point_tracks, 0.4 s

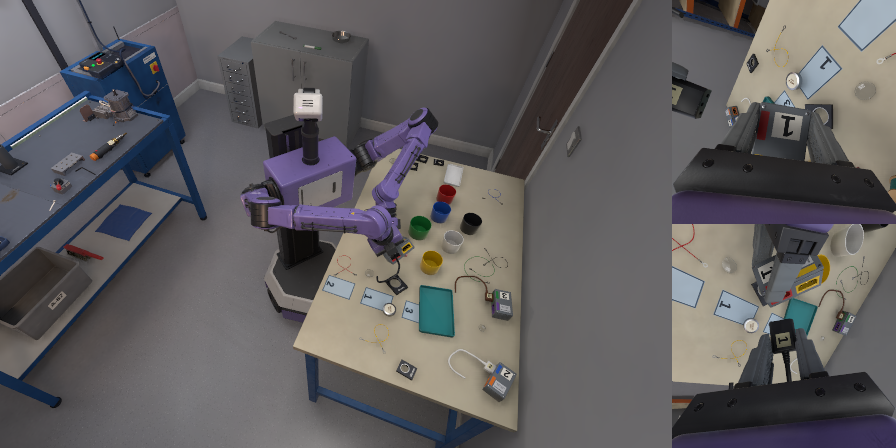R 186 96 1159, 38 48 79, 86 -51 -10, 31. L 187 98 1280, 6 99 10, -19 -8 98, 60. Base. Camera 1229, 3 -64 -77
0: (382.6, 235.8, 1.064)
1: (385.8, 256.6, 1.161)
2: (399.6, 248.8, 1.156)
10: (385.6, 216.9, 1.269)
11: (383.6, 248.7, 1.319)
12: (391.1, 252.2, 1.241)
base: (0.000, 0.000, 0.000)

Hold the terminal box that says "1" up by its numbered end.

0: (378.9, 235.9, 1.079)
1: (383.6, 255.8, 1.175)
2: (394.6, 249.5, 1.171)
10: (371.7, 217.9, 1.254)
11: (369.8, 249.4, 1.306)
12: (371.5, 253.7, 1.237)
